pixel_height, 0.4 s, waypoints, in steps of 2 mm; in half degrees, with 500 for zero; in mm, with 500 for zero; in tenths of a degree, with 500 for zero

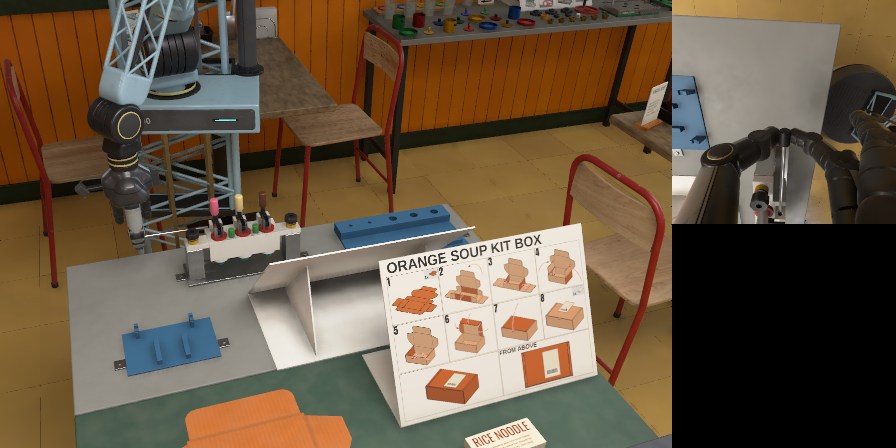R -404 874 1254, 3 100 0, -33 1 94, 8, tips 0 -16 174, 30 95 177, 0 15 177, -30 95 176. Base. Camera 1786, 2 55 83, 100 -3 0

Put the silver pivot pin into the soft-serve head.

R141234456500500500492t500519491i500500500m500468483r500500500 B500500500
